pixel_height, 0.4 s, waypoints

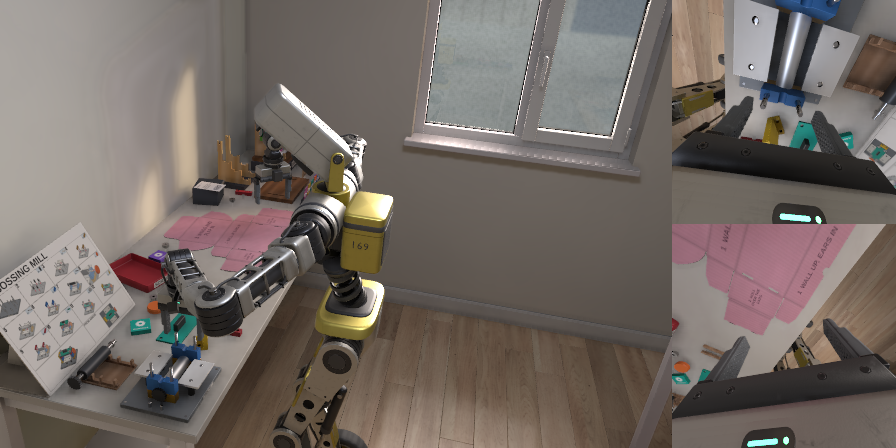R -170 841 1893, 1 100 0, 86 -1 52, 104. L -337 949 1251, 0 100 0, -97 0 22, 82. Base. Camera 1072, 3 44 90, 100 -6 0

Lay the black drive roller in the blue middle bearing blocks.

R272197231500499501500 L161327138499500499472 B500500500
